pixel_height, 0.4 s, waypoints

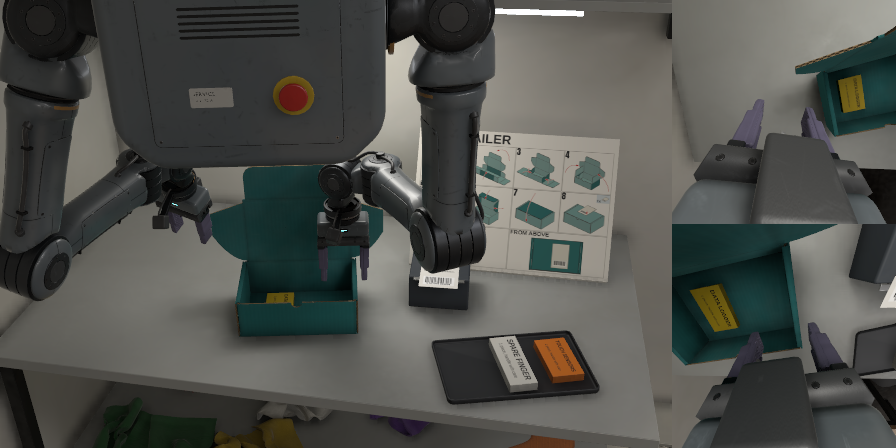R -12 879 1343, 0 100 0, 100 0 0, 66. L -307 804 1392, 0 92 38, 90 17 -41, 55. Base. Camera 994, -2 50 87, 100 3 0

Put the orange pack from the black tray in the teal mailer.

R415286107500497499500 L190228191
